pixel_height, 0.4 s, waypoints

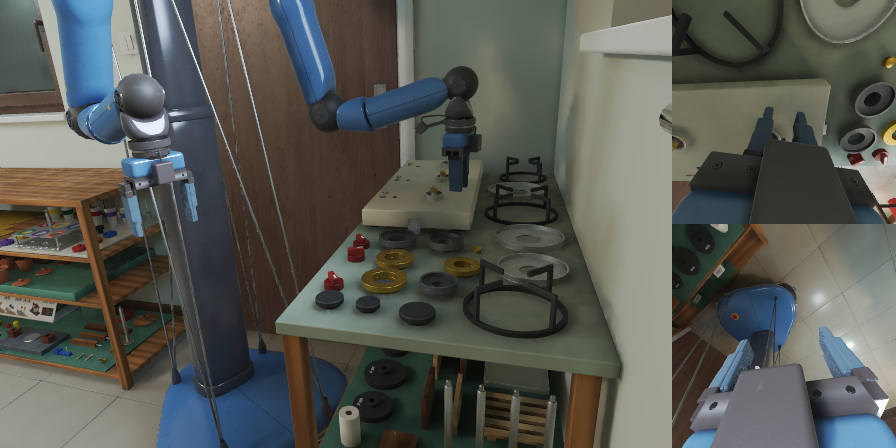R -333 255 825, 0 100 0, -73 0 -69, 94. L 266 288 1072, 0 100 1, -53 0 -85, 30. Base. Camera 384, -2 32 95, 100 7 0

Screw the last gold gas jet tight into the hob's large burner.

R164220129 L474216067500460499500 B500500500
